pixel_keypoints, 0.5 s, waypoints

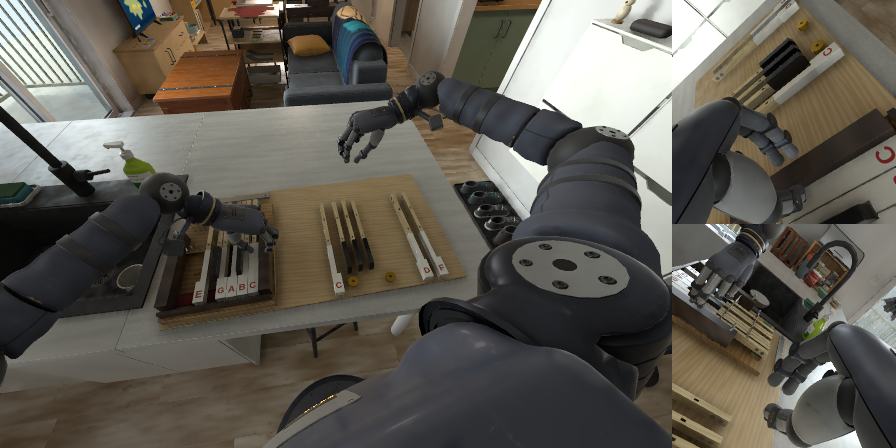R 40 -168 623, -38 63 67, -90 -9 -43, 15, tips 15 32 124, 24 61 126, 6 62 125, -10 40 66, -22 39 60. L -183 56 590, 5 59 80, -98 17 -6, 25, tips 15 -26 125, 24 -66 125, 6 -67 125, -10 -43 56, -22 -42 51. Base. Camera 1498, 0 -62 -79

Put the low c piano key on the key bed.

R490426622496474618481476632t500500500i500500500m500500500r500500499l500500500 L276521265320570317345551323t500500500i500498500m500499500r500502508l500502507 B500500500
